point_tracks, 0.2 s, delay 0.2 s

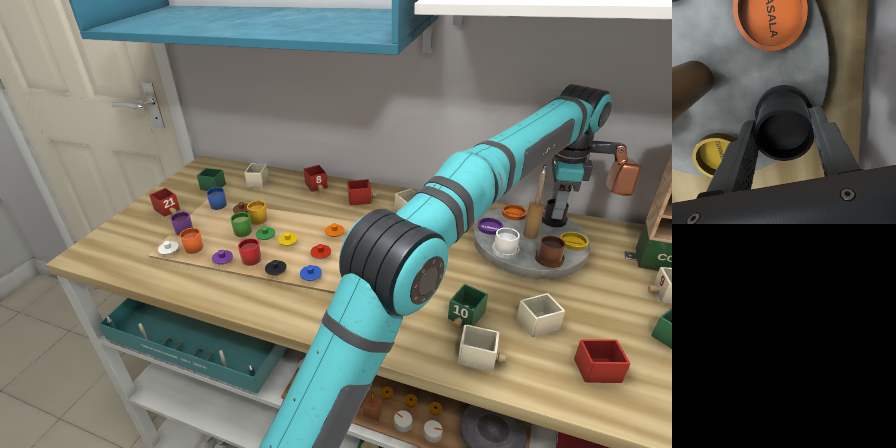R 486 -37 1029, 6 82 56, 30 -55 78, 44. Camera 641, -6 -82 -57
0: (568.3, 156.6, 0.961)
1: (556.9, 213.8, 1.004)
2: (555.1, 198.5, 1.053)

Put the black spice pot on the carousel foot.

0: (568.4, 157.3, 0.961)
1: (557.2, 215.7, 1.001)
2: (555.0, 198.0, 1.058)
